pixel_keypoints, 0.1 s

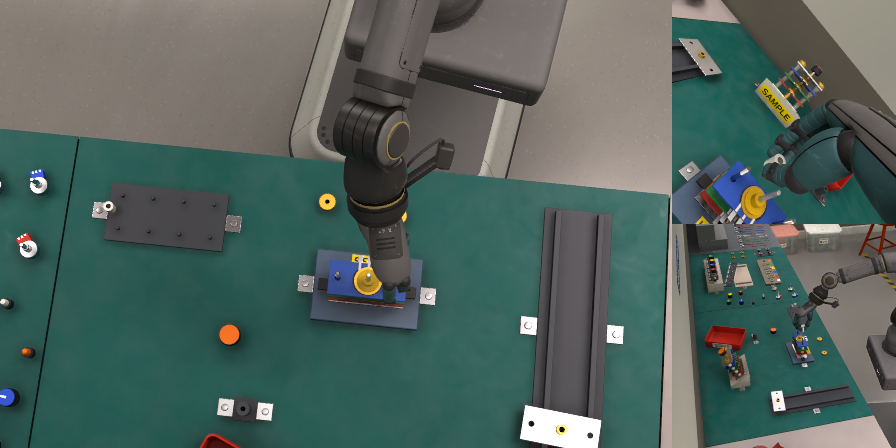R 69 57 1200, 7 27 96, 7 96 -27, 7, tips 13 29 104, 18 47 105, 4 49 105. Base. Camera 1344, -1 -21 -98

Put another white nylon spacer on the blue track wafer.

R556534500557559499559584501t501504499i500497499m500499500
